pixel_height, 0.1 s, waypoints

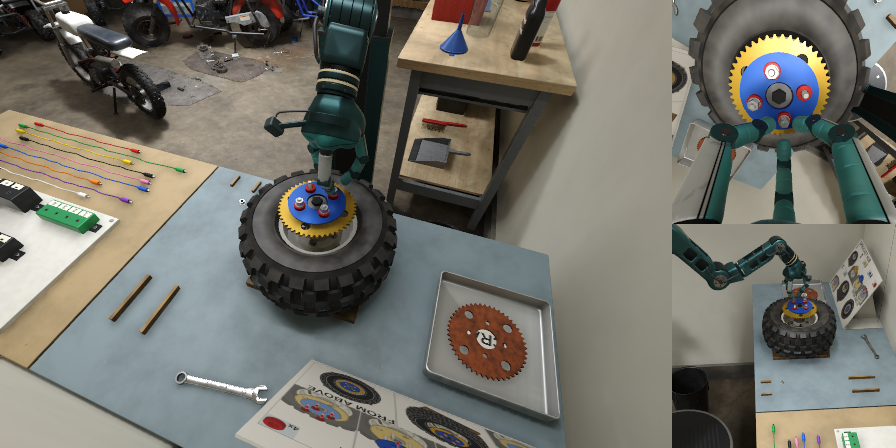R 0 376 417, 0 100 0, 29 0 96, 24, tips 0 -20 153, 18 10 153, -18 10 153. Base. Camera 615, 1 77 64, 100 -1 0

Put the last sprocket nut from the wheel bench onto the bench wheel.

R333172254500506500499t500499500i500500500m500500500 B499500500
